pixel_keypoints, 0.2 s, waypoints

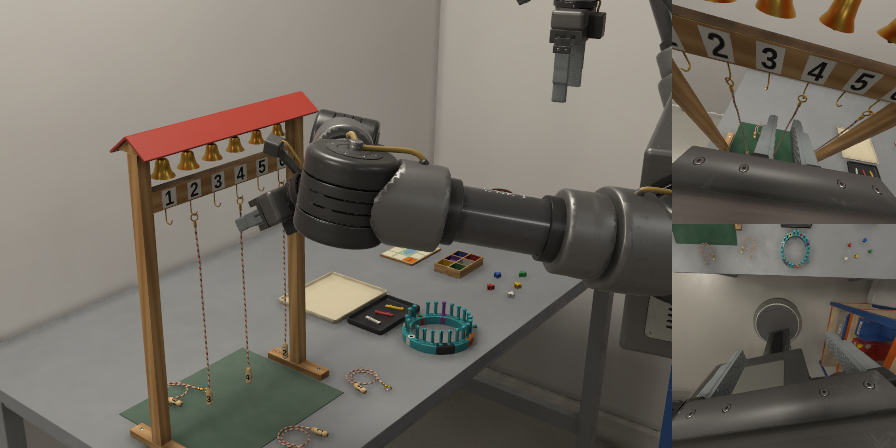R 357 -213 1361, 0 93 36, 42 -33 85, 110. L -132 -5 1360, -66 28 69, 63 -28 72, 20. Base. Camera 835, 0 -93 -36

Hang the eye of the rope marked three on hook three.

R736175500720306500736282500 L444476474403500476384511475 B500500500
